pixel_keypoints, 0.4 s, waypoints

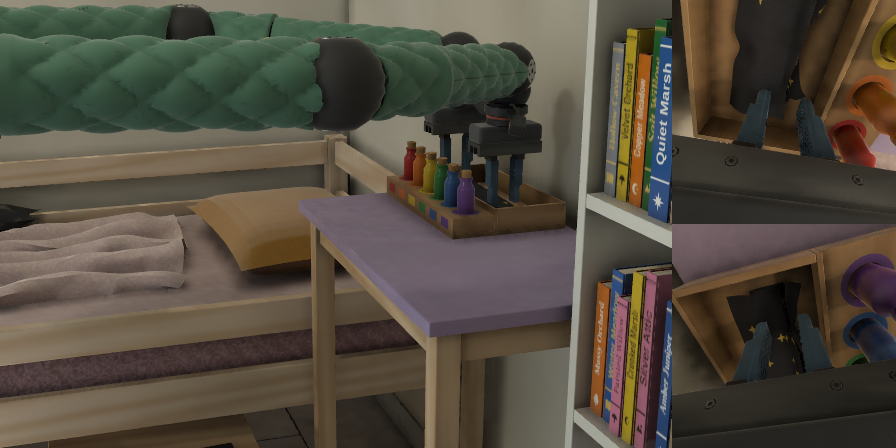R 278 -47 1691, 1 96 27, -96 9 -27, 28. L 221 -98 1876, 2 96 27, -96 9 -27, 28. Base. Camera 1249, -1 -96 -27

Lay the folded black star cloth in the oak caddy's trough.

R668305492 L620280492606380493631377493
